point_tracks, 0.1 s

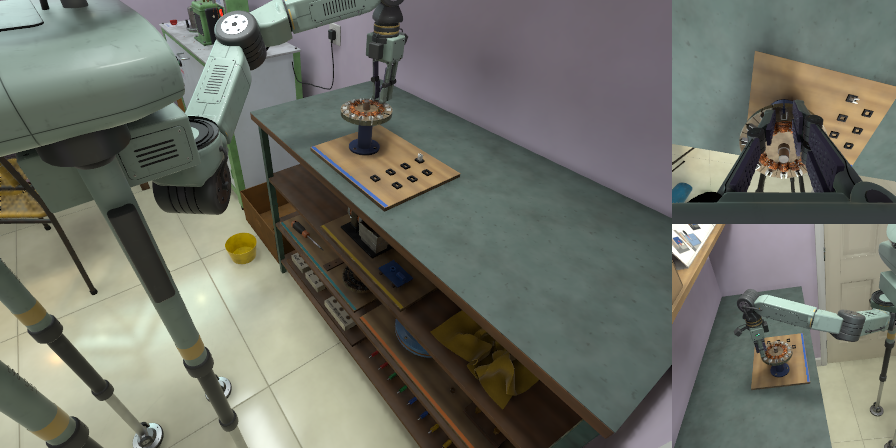R 124 -359 989, 0 75 67, 73 46 -51, 22. Base. Camera 545, 0 -75 -67
0: (384.0, 45.4, 0.909)
1: (374.1, 90.3, 0.999)
2: (386.1, 94.4, 0.978)
base: (0.000, 0.000, 0.000)

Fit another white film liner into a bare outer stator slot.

0: (386.1, 40.1, 0.897)
1: (375.7, 86.0, 0.988)
2: (388.2, 90.0, 0.967)
